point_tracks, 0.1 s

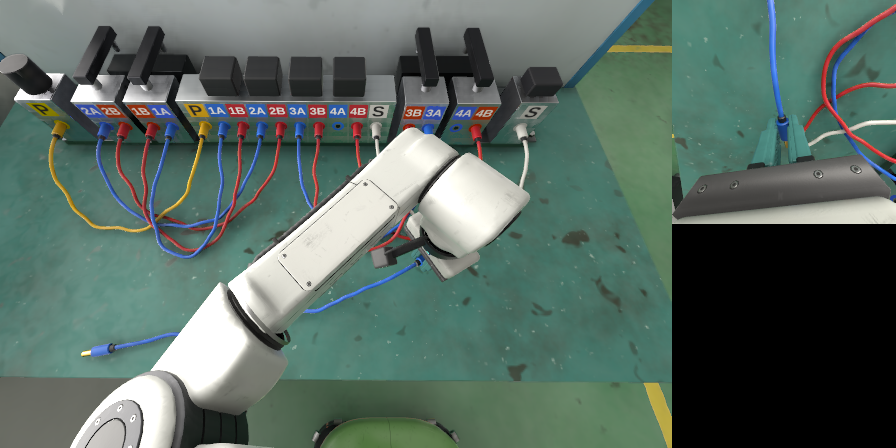R 154 59 486, 9 35 93, -50 -80 34, 15. Base. Head 0 67. Camera 541, 0 -39 -92
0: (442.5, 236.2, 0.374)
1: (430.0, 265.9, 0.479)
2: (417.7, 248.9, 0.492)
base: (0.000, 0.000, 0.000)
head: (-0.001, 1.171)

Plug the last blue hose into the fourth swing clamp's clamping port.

0: (452.9, 211.7, 0.381)
1: (435.1, 241.4, 0.491)
2: (426.6, 233.0, 0.497)
